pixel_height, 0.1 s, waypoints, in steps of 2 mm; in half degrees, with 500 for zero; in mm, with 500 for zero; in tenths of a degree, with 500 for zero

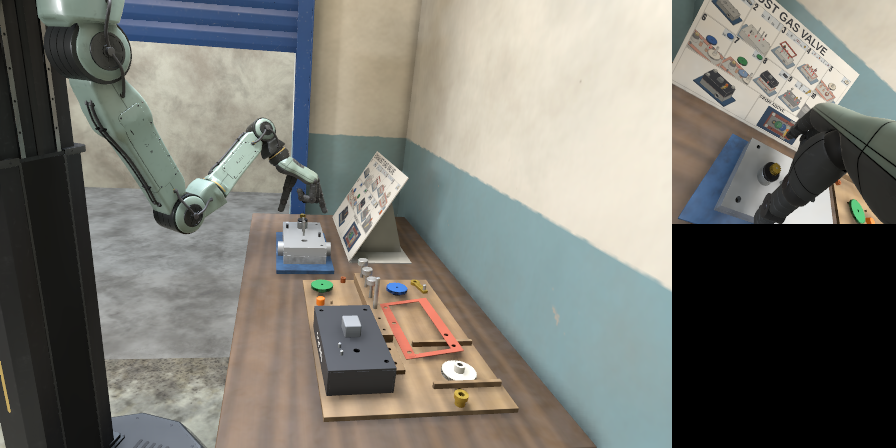R -74 414 1346, 4 100 1, 100 -4 -1, 80, tips 20 -12 148, 21 122 149, 7 52 94, -13 49 80. Base. Camera 1343, 2 32 95, 100 -7 0

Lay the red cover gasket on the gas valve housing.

R302207464500501500501t500499500i499503499m501500495r500500499 B500500501
